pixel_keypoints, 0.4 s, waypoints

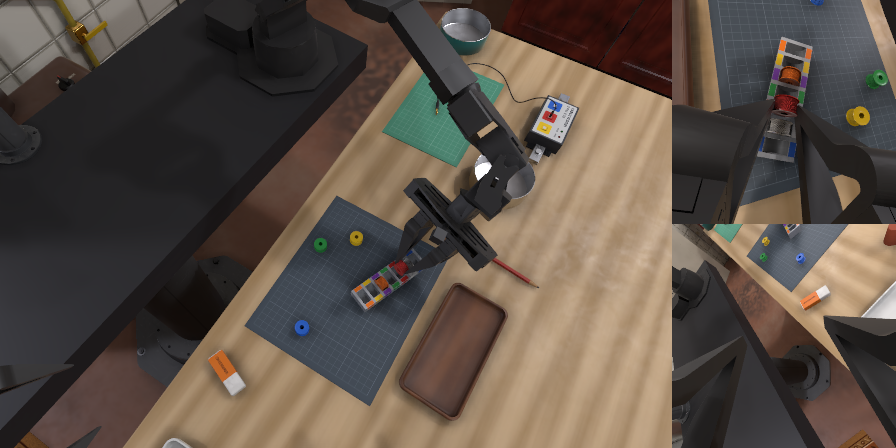R -263 178 441, 52 -20 83, 46 88 -8, 66. L 105 58 656, -56 67 49, -59 -74 34, 19. Camera 645, 1 -46 -89

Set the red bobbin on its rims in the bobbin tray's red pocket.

R110875500 L625475501562546500577572503
